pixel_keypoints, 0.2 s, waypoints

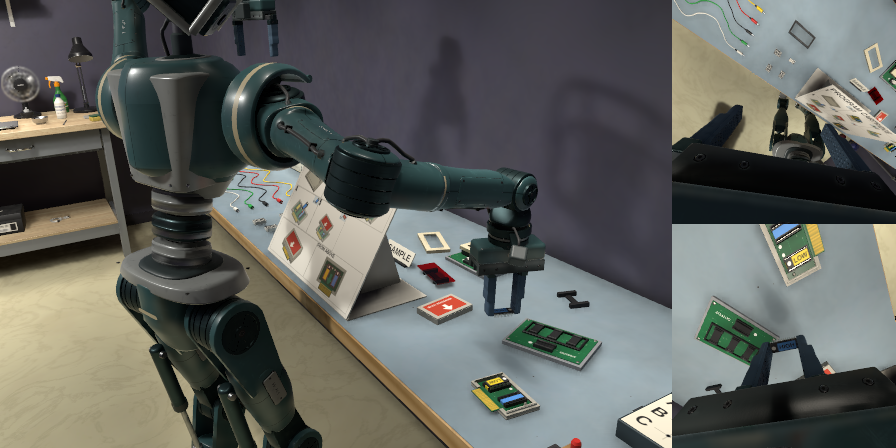R 283 140 1000, 3 93 36, -99 7 -11, 35. L -195 -428 1460, 5 94 35, 75 20 -63, 110. Base. Camera 585, -5 -94 -35

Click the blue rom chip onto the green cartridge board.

R679556441679656442667659444 L416164500
